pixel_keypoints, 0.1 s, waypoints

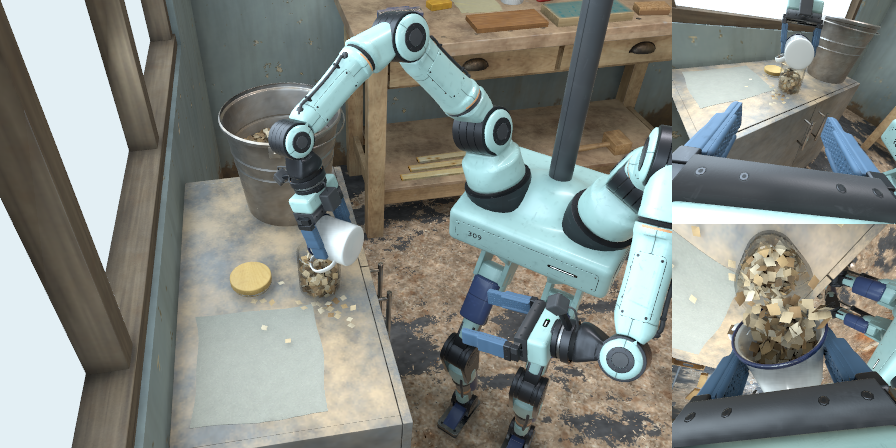R -6 28 1191, 33 80 50, 53 -60 60, 81. L 248 157 1026, -80 -18 57, 56 -54 63, 94. Camera 1748, -3 -76 -64

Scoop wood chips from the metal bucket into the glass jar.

R462442515481539504504496499 L716665500658606500631669500
